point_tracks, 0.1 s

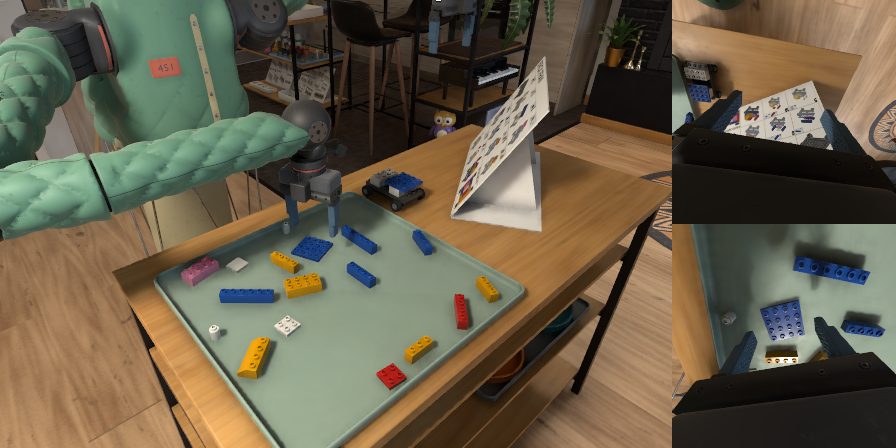R -45 1 896, 4 83 55, 88 23 -41, 81. L 290 -457 1140, 3 83 55, 82 -34 47, 110. Base. Camera 558, -3 -83 -55
0: (308.3, 169.7, 0.830)
1: (291.2, 217.9, 0.916)
2: (334.7, 229.6, 0.875)
10: (454.8, -9.3, 1.074)
11: (466.6, 39.7, 1.170)
12: (430.8, 47.4, 1.109)
base: (0.000, 0.000, 0.000)

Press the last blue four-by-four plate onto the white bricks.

0: (305.9, 173.5, 0.829)
1: (288.8, 221.4, 0.916)
2: (332.4, 233.2, 0.875)
10: (454.7, -9.3, 1.073)
11: (466.6, 39.7, 1.170)
12: (430.8, 47.5, 1.110)
